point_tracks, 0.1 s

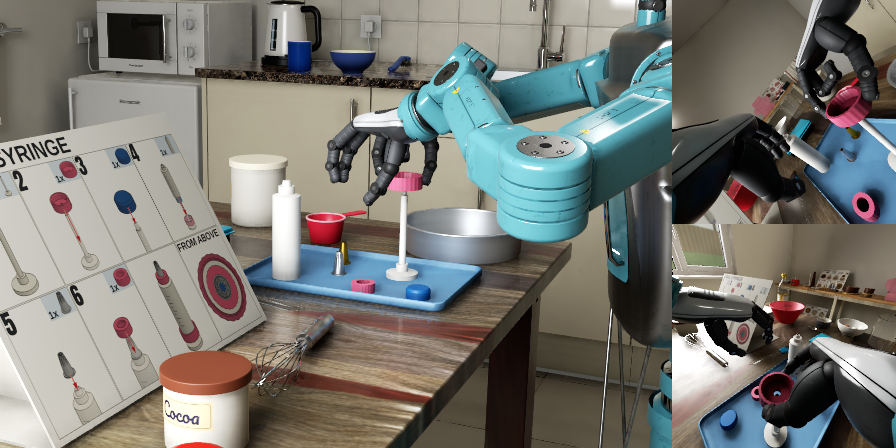R 100 -70 1487, -1 91 -41, -100 -2 -1, 30, tips 15 16 124, 15 76 125, 6 45 63. L 28 -55 1400, -38 85 37, 64 53 -56, 44, tips 15 -17 124, 21 -76 125, 4 -77 125. Base. Camera 429, 1 -97 -23
0: (402.0, 104.6, 1.536)
1: (419.8, 175.5, 1.487)
2: (386.1, 174.9, 1.487)
3: (0.015, 0.016, 0.124)
4: (0.015, 0.076, 0.125)
5: (0.006, 0.045, 0.063)
10: (389.8, 106.3, 1.356)
11: (370.4, 195.3, 1.382)
12: (340.2, 171.9, 1.418)
13: (0.015, -0.017, 0.124)
14: (0.021, -0.076, 0.125)
15: (0.004, -0.077, 0.125)
base: (0.000, 0.000, 0.000)

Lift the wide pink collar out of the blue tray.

0: (401.8, 108.6, 1.537)
1: (414.4, 179.4, 1.488)
2: (391.3, 179.0, 1.488)
3: (0.016, 0.036, 0.120)
4: (0.017, 0.056, 0.121)
10: (389.8, 106.3, 1.356)
11: (370.3, 195.2, 1.382)
12: (340.3, 172.0, 1.418)
15: (0.004, -0.076, 0.125)
